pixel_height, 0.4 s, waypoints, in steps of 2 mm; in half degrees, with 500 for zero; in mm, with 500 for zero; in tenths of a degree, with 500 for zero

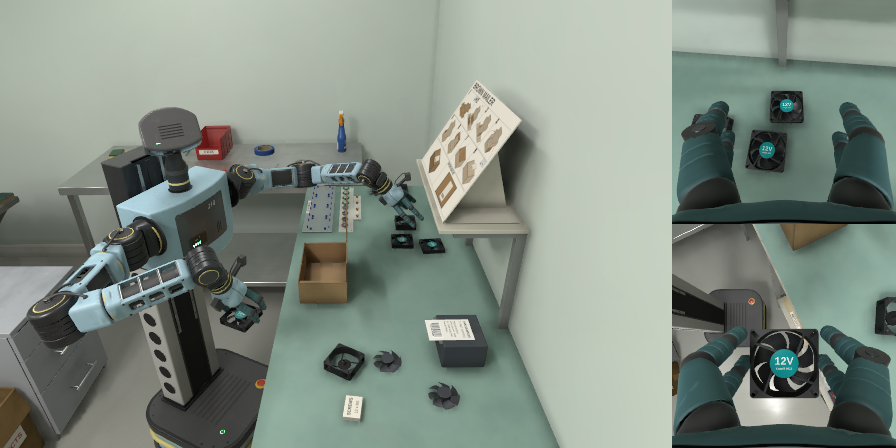R -256 753 909, 21 88 42, 89 0 -45, 76, tips 19 -46 131, 19 46 131, -19 46 132, -19 -46 132. L 249 749 1404, 70 71 3, 4 0 -100, 112, tips 19 66 131, 19 -66 131, -19 -66 131, -19 66 131. Base. Camera 1698, -1 49 87, 100 3 0

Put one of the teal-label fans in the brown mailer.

R243307472500500500499t500500500i500500500m500487500r500514500 L412211475500500500500t500500500i500500500m500500500 B501499501
